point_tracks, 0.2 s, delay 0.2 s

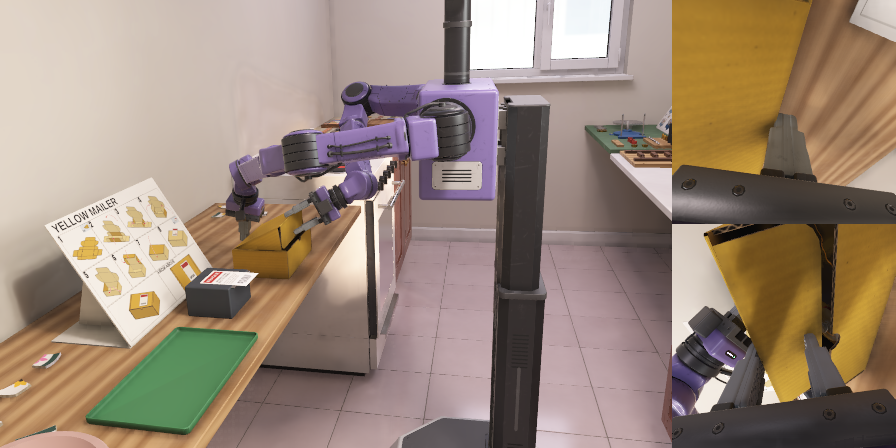R -116 -6 1629, -88 47 4, 48 86 16, 42. L -256 31 1671, -11 79 61, -97 -21 10, 0. Base. Camera 1439, -5 -95 -30
0: (331.1, 200.0, 1.623)
1: (286.8, 211.0, 1.623)
2: (298.0, 230.8, 1.634)
10: (244.3, 199.2, 1.599)
11: (240.3, 233.3, 1.673)
12: (247.1, 234.8, 1.670)
base: (0.000, 0.000, 0.000)

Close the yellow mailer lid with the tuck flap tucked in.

0: (332.2, 203.7, 1.626)
1: (287.6, 212.9, 1.624)
2: (297.7, 232.8, 1.635)
10: (244.2, 199.5, 1.599)
11: (240.3, 233.6, 1.673)
12: (247.1, 235.1, 1.671)
